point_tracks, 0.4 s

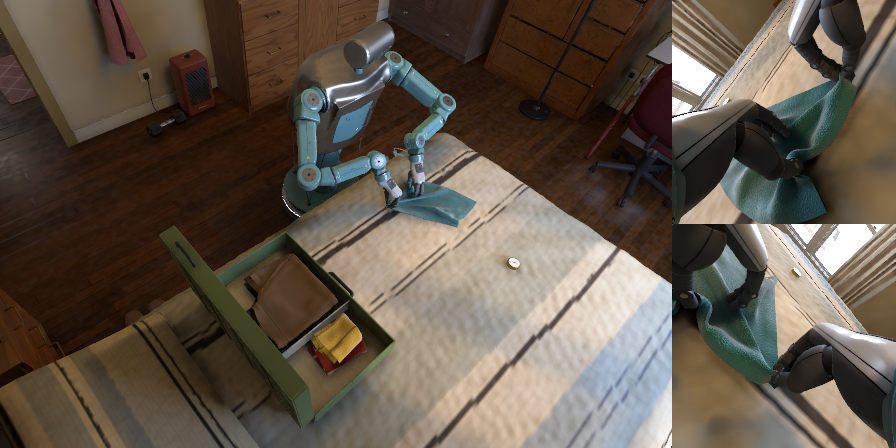R 234 -89 1824, -8 61 79, 75 55 -36, 1, tips 14 37 124, 20 53 126, 4 52 125. L 341 -152 1887, -8 60 79, -36 -76 54, 40, tips 15 -20 124, 21 -75 125, 4 -75 125. Base. Camera 1409, 7 -61 -79
0: (394.4, 183.2, 1.730)
1: (387.3, 201.0, 1.828)
2: (391.1, 203.6, 1.820)
3: (0.014, 0.037, 0.124)
4: (0.020, 0.053, 0.126)
5: (0.004, 0.052, 0.125)
10: (417.7, 169.9, 1.792)
11: (408.4, 184.1, 1.903)
12: (414.6, 193.7, 1.871)
13: (0.015, -0.020, 0.124)
14: (0.021, -0.075, 0.125)
15: (0.004, -0.075, 0.125)
base: (0.000, 0.000, 0.000)

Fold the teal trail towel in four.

0: (394.4, 183.3, 1.730)
1: (387.3, 201.1, 1.828)
2: (391.0, 203.6, 1.821)
3: (0.017, 0.057, 0.117)
4: (0.020, 0.039, 0.120)
5: (0.004, 0.045, 0.122)
10: (419.1, 166.6, 1.779)
11: (409.5, 181.0, 1.890)
12: (416.0, 190.7, 1.858)
13: (0.015, -0.019, 0.124)
14: (0.021, -0.074, 0.125)
